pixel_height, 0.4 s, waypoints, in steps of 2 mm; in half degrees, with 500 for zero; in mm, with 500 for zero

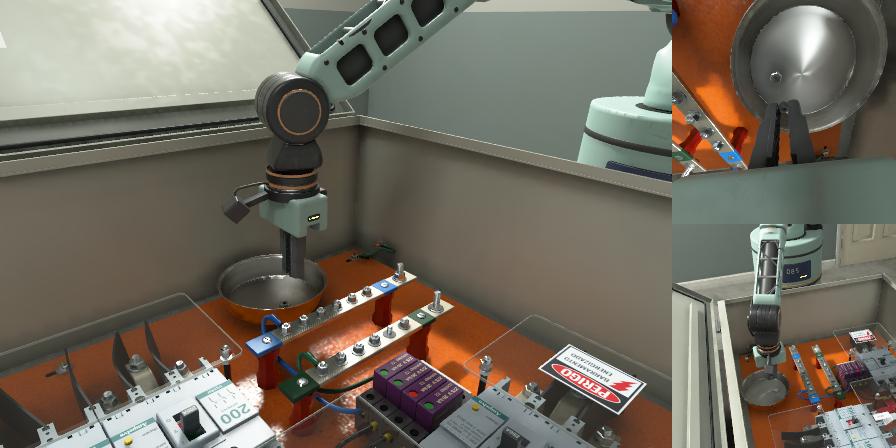R -51 317 551, 0 100 0, -65 0 76, 9. Camera 1005, 1 39 92, 100 -2 0

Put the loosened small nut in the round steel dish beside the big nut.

R292287338500499501497
